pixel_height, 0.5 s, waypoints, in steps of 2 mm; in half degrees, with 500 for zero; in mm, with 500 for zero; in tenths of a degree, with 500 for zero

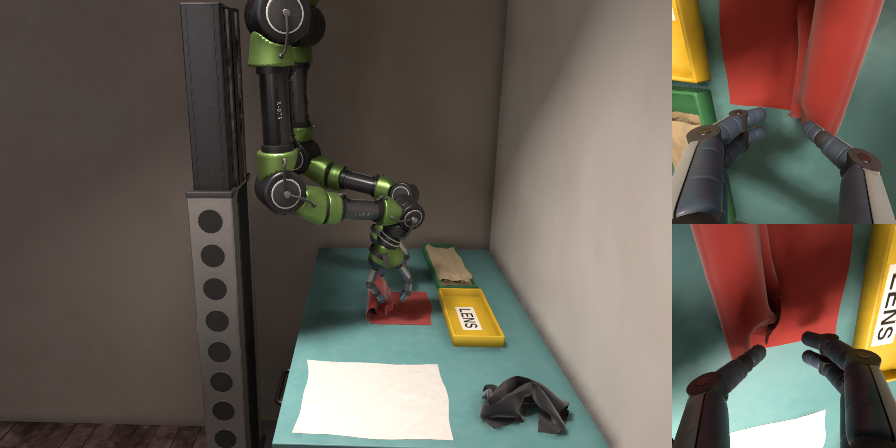R 147 619 1408, 17 99 -1, 98 -17 -5, 39, tips 0 -29 145, 12 27 147, -12 27 147. L 161 619 1593, 17 99 -1, -98 17 6, 39, tips 0 29 145, 12 -27 147, -12 -27 147. Base. Camera 1491, 0 28 96, 100 1 0

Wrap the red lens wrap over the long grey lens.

R395294437500500499499t500500499i500500500m500500500 L394269437500500498499t500500500i500500500m500500500 B500500500
